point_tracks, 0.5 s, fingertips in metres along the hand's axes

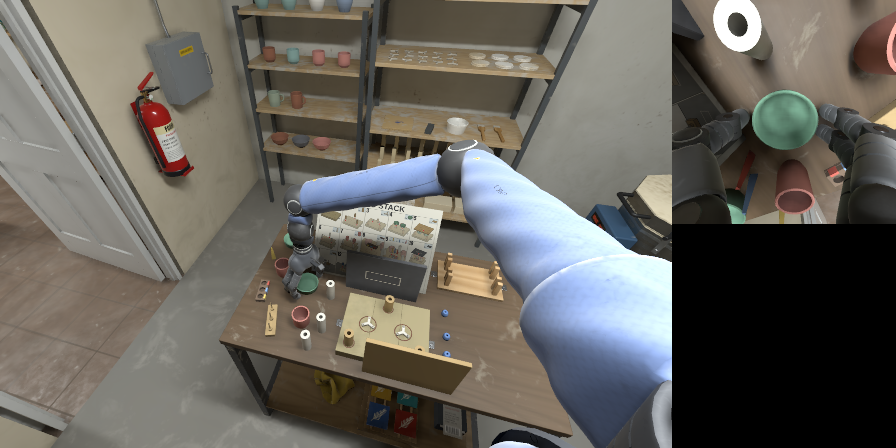R -102 206 1056, 1 73 68, -72 48 -51, 91, tips 0 -58 177, 15 56 178, -15 56 178. Base. Camera 905, 0 -73 -69
0: (303.5, 259.2, 0.975)
1: (317.8, 272.5, 1.085)
2: (293.7, 290.7, 1.028)
3 thumb: (0.000, -0.058, 0.177)
4 index: (0.015, 0.056, 0.178)
5 middle: (-0.015, 0.056, 0.178)
base: (0.000, 0.000, 0.000)

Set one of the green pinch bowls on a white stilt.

0: (303.5, 259.2, 0.975)
1: (316.4, 273.4, 1.082)
2: (295.2, 289.5, 1.032)
3 thumb: (0.000, -0.050, 0.177)
4 index: (0.015, 0.048, 0.178)
5 middle: (-0.015, 0.049, 0.178)
